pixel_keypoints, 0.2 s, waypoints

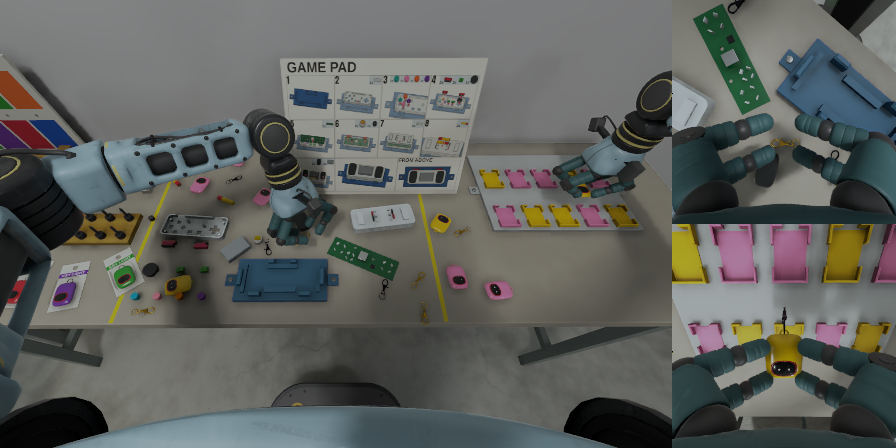R 505 -65 607, 0 56 83, 100 0 1, 22, tips 19 -19 107, 19 19 108, -19 18 107, -19 -18 107. L -54 28 579, 23 76 61, -78 51 -35, 18, tips 19 17 109, 19 -17 109, -19 -16 109, -19 16 109. Base. Head 0 56. Camera 1321, 0 -56 -83

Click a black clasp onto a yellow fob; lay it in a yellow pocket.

R774403546724463538737463539t500508496i500485491m500485489r500516486 L453445500466525502479513498t500501500i500499500m500500500r500500500 B501499500 E500500
